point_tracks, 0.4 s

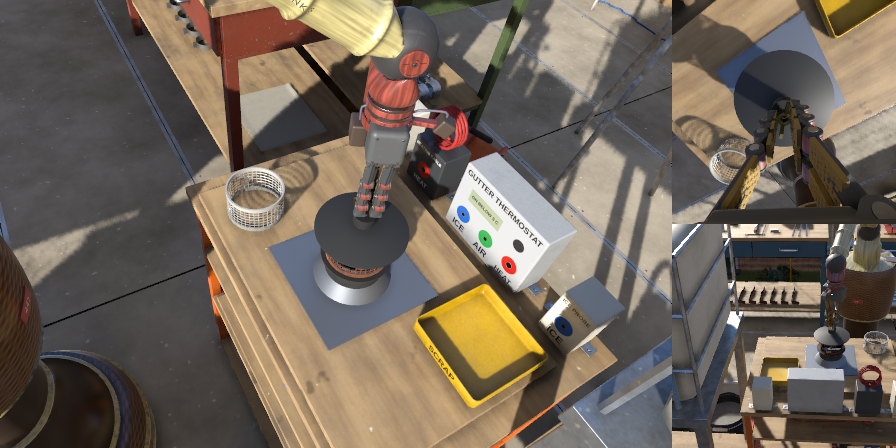R 52 -37 800, -10 62 78, 2 78 -62, 15. Camera 1580, 10 -62 -78
0: (380.1, 143.9, 0.707)
1: (366.7, 191.7, 0.811)
2: (368.1, 208.3, 0.789)

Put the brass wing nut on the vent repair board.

0: (376.5, 120.4, 0.709)
1: (363.6, 174.5, 0.809)
2: (364.7, 183.6, 0.796)
